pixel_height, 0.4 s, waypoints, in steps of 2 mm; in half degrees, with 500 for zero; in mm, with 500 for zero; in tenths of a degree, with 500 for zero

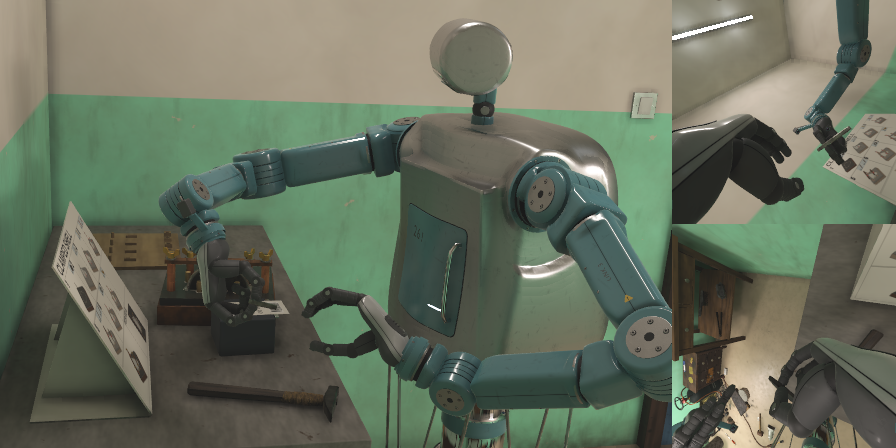R -89 476 1263, 89 21 -41, -29 94 -16, 0, tips 18 36 106, 21 54 108, 5 40 64. L -2 476 1181, -95 27 16, 22 93 -31, 33, tips 15 -23 124, 21 -71 125, 4 -71 125. Base. Camera 1535, 2 26 97, 100 -6 0

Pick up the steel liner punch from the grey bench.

R277312533500504475500t501510495i499490494m500500501 L316312535515514525499t500500500i500500500m500500500 B500500500
